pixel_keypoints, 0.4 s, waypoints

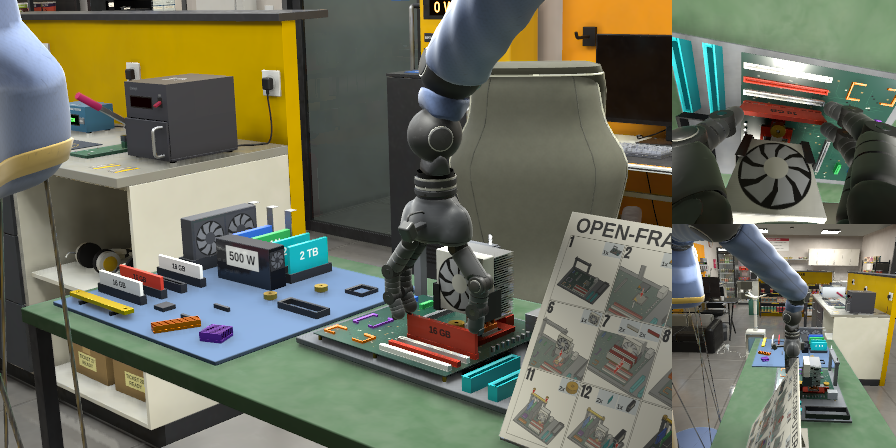R 150 128 1528, 4 96 27, -75 -14 64, 105, tips 0 -65 176, 15 62 179, -15 63 177. Base. Camera 577, -4 -97 -24

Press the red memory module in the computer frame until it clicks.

R598516502635643501568621500t500503501i500500500m500502502
